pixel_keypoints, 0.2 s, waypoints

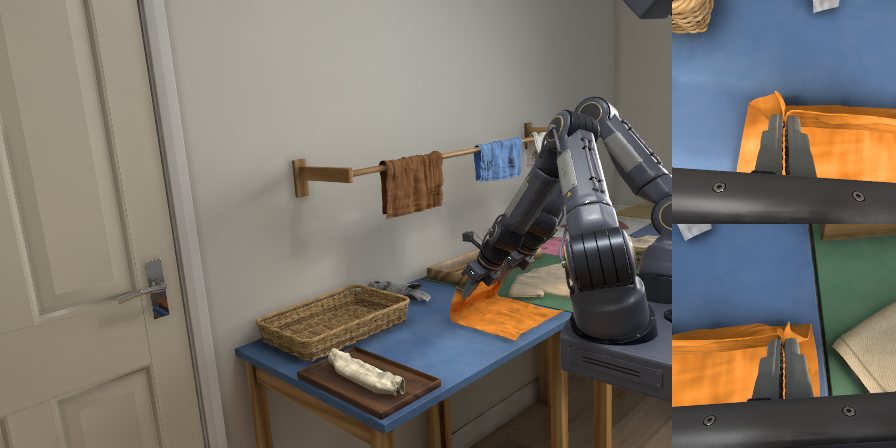R 500 159 1737, -30 73 62, 76 -21 62, 2. L 371 193 1635, -31 72 62, 76 -20 61, 2. Base. Camera 631, -9 -98 -20

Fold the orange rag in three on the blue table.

R693551491665587494671583497 L658572489636606496630611492 B500500500
